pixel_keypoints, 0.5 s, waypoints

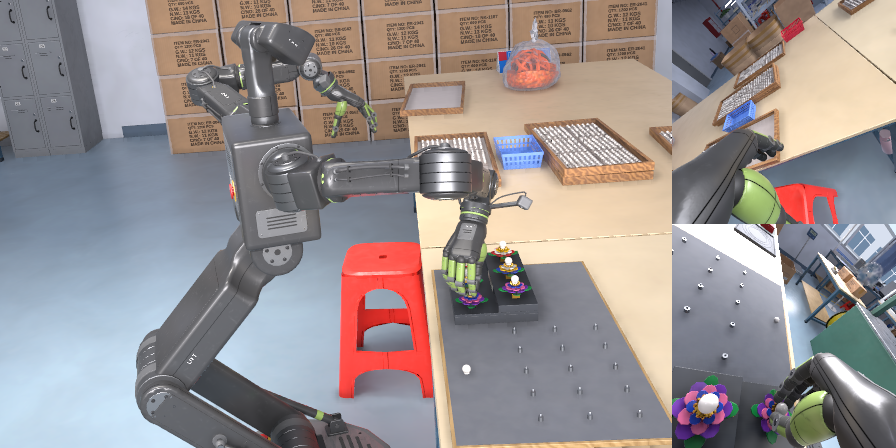R 287 134 1680, 9 93 35, -49 35 -80, 10, tips 15 34 124, 21 58 125, 4 60 125, -13 58 122, -28 60 109. L 51 -264 2285, 9 93 35, -97 16 -17, 96, tips 15 12 123, 21 -106 124, 4 -106 125, -13 -107 122, -28 -104 102. Base. Camera 815, -9 -93 -35

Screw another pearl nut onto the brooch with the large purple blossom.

R633514503637591500633596505t500506498i500498499m500497499r500497500l501496500 L513298500497365500536356500 B500500500
